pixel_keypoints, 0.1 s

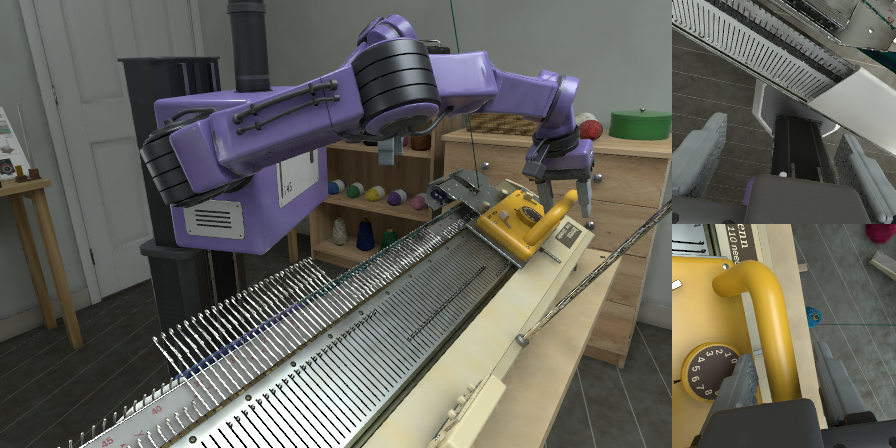R 413 -29 814, 37 80 47, 77 2 -64, 50. L 111 -141 917, 3 94 34, -30 33 -90, 94. Base. Camera 458, -3 -94 -34

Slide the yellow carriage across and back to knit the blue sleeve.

R719388499708476499750476499 L554302500 B500500500
